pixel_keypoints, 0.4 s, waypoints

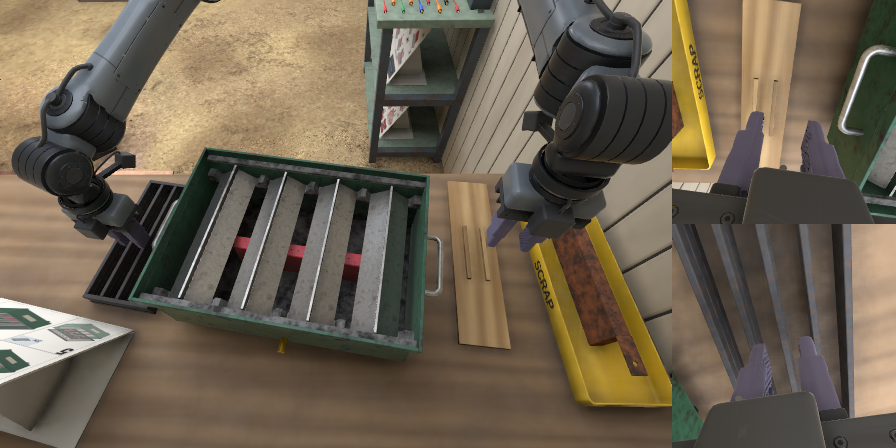R -389 27 650, 1 51 86, -98 -15 10, 26. L 243 18 472, 1 52 85, -98 -15 10, 34. Base. Camera 640, -1 -51 -86

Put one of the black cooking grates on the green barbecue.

R277465564 L719438500
